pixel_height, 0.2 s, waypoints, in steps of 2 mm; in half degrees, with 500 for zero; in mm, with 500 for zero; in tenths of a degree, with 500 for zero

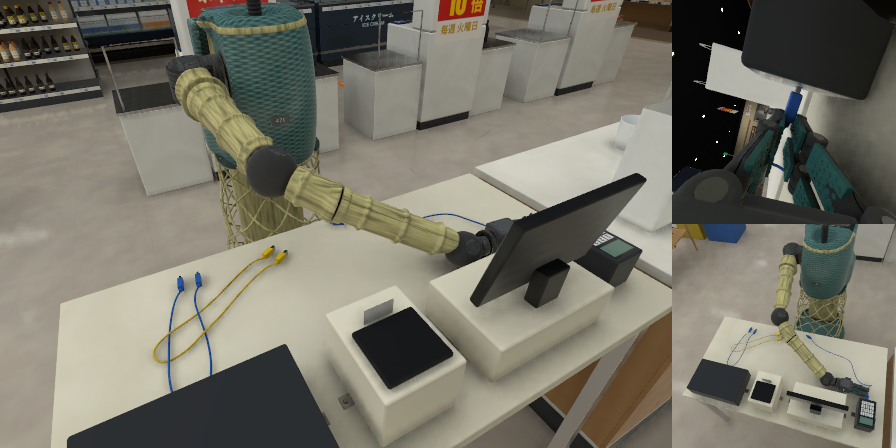R 501 598 805, 93 0 37, -1 100 1, 11. Base. Camera 1444, -1 58 81, 100 3 0

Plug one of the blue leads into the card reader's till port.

R541228423500500500489 B500500500
